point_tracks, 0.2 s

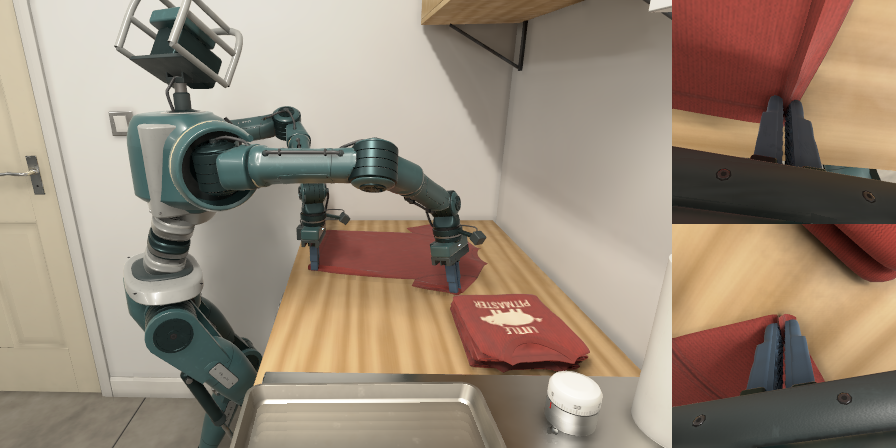R 292 154 1052, 18 96 20, -62 27 -73, 5. L -58 114 1192, 2 95 32, -15 32 -94, 5. Base. Camera 1329, -1 -95 -32
0: (447.7, 238.8, 1.028)
1: (455.9, 283.7, 1.061)
2: (451.7, 287.5, 1.043)
10: (312.6, 222.9, 1.154)
11: (313.2, 265.7, 1.180)
12: (315.0, 262.1, 1.203)
base: (0.000, 0.000, 0.000)

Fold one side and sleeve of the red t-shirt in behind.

0: (448.0, 238.2, 1.029)
1: (456.2, 282.9, 1.063)
2: (451.8, 286.9, 1.044)
10: (313.3, 223.3, 1.155)
11: (313.5, 266.0, 1.182)
12: (315.2, 262.2, 1.206)
